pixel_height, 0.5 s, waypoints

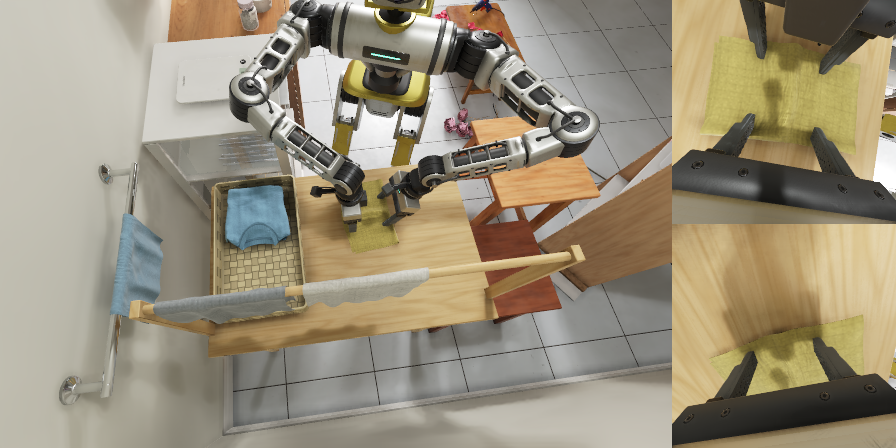R 44 865 393, 7 100 1, -12 0 99, 78. L 143 864 412, -42 90 -5, -12 0 99, 78. Base. Camera 885, 0 92 39, 100 0 0

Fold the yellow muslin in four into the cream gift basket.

R350215011500500500500 L383209012500500499500
